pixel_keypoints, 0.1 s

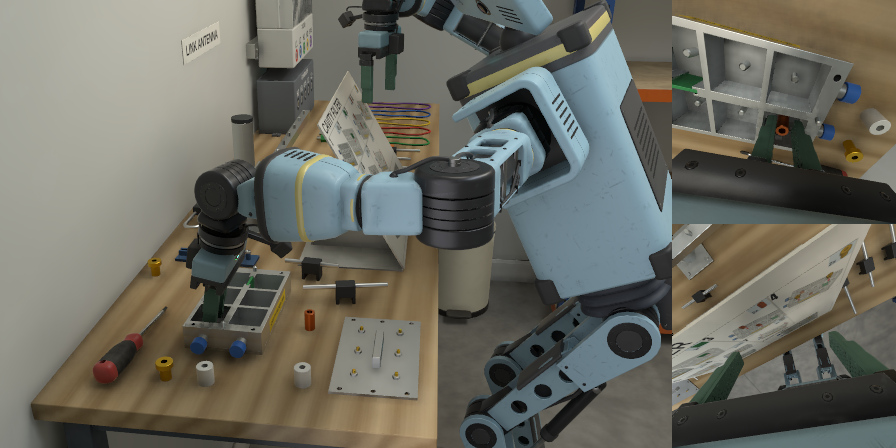R 87 -270 1415, 1 91 41, 43 -37 82, 110. L -183 135 1045, -18 88 44, -17 42 -89, 21. Base. Camera 1468, -1 -91 -41

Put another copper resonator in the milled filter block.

R543209500 L387513493373628493381607493
